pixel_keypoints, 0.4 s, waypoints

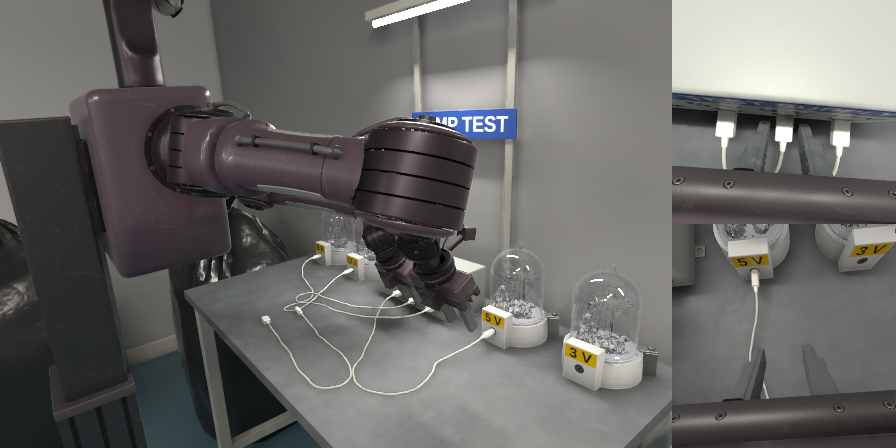R 229 175 809, 46 75 48, 57 17 -81, 37. L 193 185 1118, 44 76 48, 57 18 -81, 29. Base. Camera 1329, -7 -96 -26

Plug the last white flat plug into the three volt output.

R599573501 L556555499582611496566600502 B500500500
